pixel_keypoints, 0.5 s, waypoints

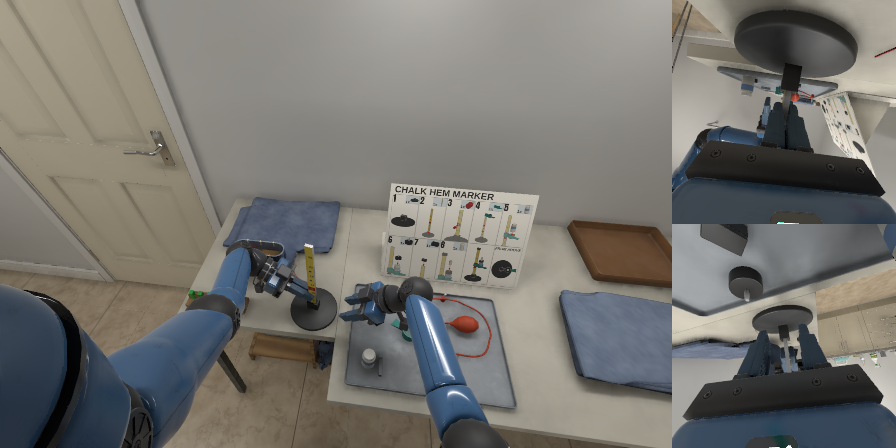R 34 233 879, -67 34 66, -30 69 -66, 40. L -73 198 903, 86 50 10, 32 -69 65, 8. Base. Camera 1671, 0 -69 -72

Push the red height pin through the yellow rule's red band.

R544613500 L436572501476594505471612495 B500500500
